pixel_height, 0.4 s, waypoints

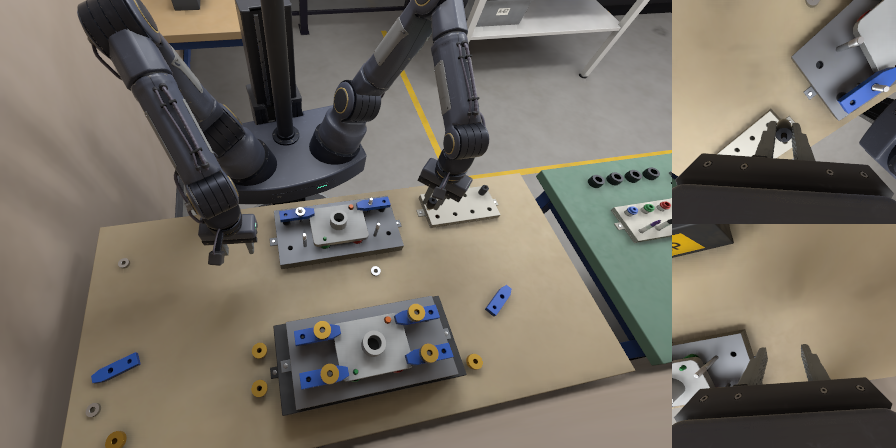R -190 713 334, 0 100 0, -100 0 -10, 48. L 294 707 481, 0 100 0, -83 0 56, 21. Base. Camera 833, 5 87 50, 100 -6 0

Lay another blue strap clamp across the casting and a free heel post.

R186289112500552500500 L379209141500500500479 B500500500
